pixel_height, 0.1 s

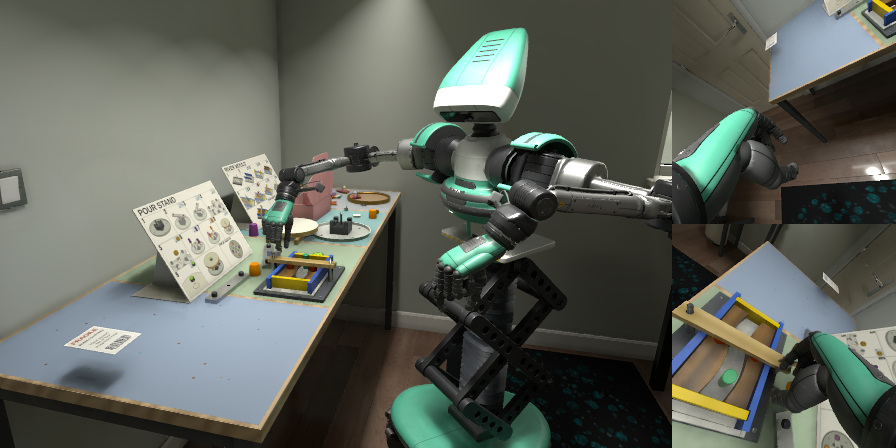R -159 457 1278, 0 100 -1, -35 -1 -94, 18, tips 15 22 125, 16 67 125, 7 44 74, -10 40 66, -22 39 59. L 214 371 734, 0 100 1, 100 0 5, 19, tips 15 -23 124, 15 -71 126, 6 -43 74, -10 -40 66, -21 -39 59. Base. Camera 546, 0 29 96, 100 0 0

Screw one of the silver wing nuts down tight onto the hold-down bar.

R282247088500499500502t501499500i500505501m500500500r500500500l501500499 L455303175500500500501t500500500i500500500m500500500r500500500l500500500 B500500500
